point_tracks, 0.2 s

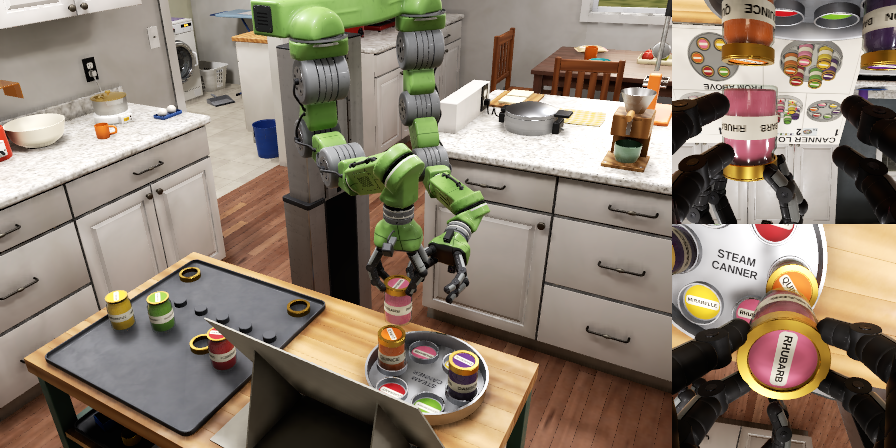R 127 121 1205, 4 89 46, -95 -11 30, 39, tips 19 -27 146, 18 27 146, -18 28 145, -18 -29 146. L 207 138 1283, -46 70 -54, 86 20 -47, 68, tips 19 42 147, 18 -42 147, -18 -41 147, -18 42 147. Base. Camera 883, -5 -89 -46
0: (397.4, 230.4, 1.149)
1: (411.2, 284.1, 1.196)
2: (383.2, 280.1, 1.213)
3: (0.019, -0.027, 0.146)
4: (0.018, 0.027, 0.146)
5: (-0.018, 0.028, 0.145)
6: (-0.018, -0.029, 0.146)
10: (449.6, 246.7, 1.348)
11: (449.0, 291.7, 1.262)
12: (411.2, 281.5, 1.303)
13: (0.019, 0.042, 0.147)
14: (0.018, -0.042, 0.147)
15: (-0.018, -0.041, 0.147)
16: (-0.018, 0.042, 0.147)
base: (0.000, 0.000, 0.000)

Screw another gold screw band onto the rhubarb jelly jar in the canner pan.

0: (416.2, 226.0, 1.162)
1: (425.9, 276.2, 1.219)
2: (405.2, 278.2, 1.216)
3: (0.018, 0.001, 0.134)
4: (0.019, -0.014, 0.126)
5: (-0.017, -0.013, 0.125)
6: (-0.017, 0.013, 0.127)
10: (446.5, 251.0, 1.334)
11: (445.4, 296.5, 1.248)
12: (407.5, 286.0, 1.290)
15: (-0.018, -0.042, 0.147)
16: (-0.018, 0.043, 0.147)
